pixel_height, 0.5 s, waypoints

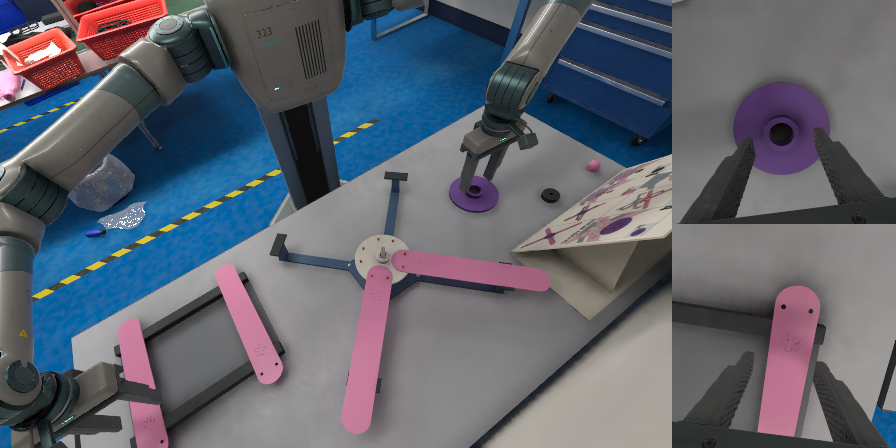R -446 616 44, 1 100 1, -84 1 -54, 67. L 284 626 541, 0 100 1, -89 0 -45, 66. Base. Camera 680, -10 82 57, 99 12 0

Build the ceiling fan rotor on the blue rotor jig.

R132413056499500500500 L476180054500500500500 B500500500
